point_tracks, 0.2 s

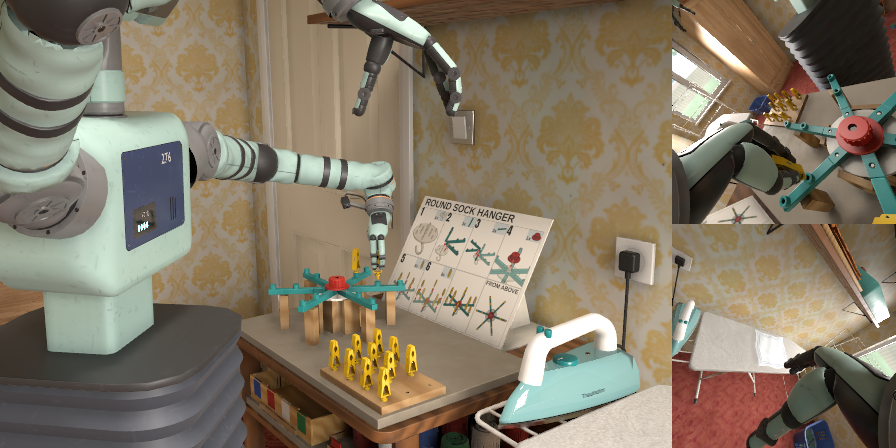R 74 -127 749, 3 98 20, 98 1 -20, 81, tips 13 -10 103, 18 89 104, 3 90 105. L 91 88 1550, 3 98 20, -2 -20 98, 7, tips 12 -29 104, 18 -48 105, 3 -50 105. Base. Camera 567, -3 -98 -20
0: (402.6, -11.1, 0.725)
1: (357.8, 106.2, 0.759)
2: (450.9, 104.1, 0.739)
3: (0.013, -0.010, 0.103)
4: (0.018, 0.089, 0.104)
5: (0.003, 0.090, 0.105)
10: (374.7, 209.7, 1.526)
11: (375.1, 260.9, 1.563)
12: (376.1, 264.0, 1.537)
13: (0.012, -0.029, 0.104)
14: (0.018, -0.048, 0.105)
15: (0.003, -0.050, 0.105)
base: (0.000, 0.000, 0.000)

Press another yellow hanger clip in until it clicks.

0: (402.5, -11.1, 0.725)
1: (357.9, 106.3, 0.759)
2: (450.9, 104.1, 0.739)
10: (374.5, 212.4, 1.527)
11: (374.9, 263.9, 1.561)
12: (375.9, 266.3, 1.541)
13: (0.014, -0.047, 0.098)
14: (0.017, -0.037, 0.101)
15: (0.004, -0.044, 0.102)
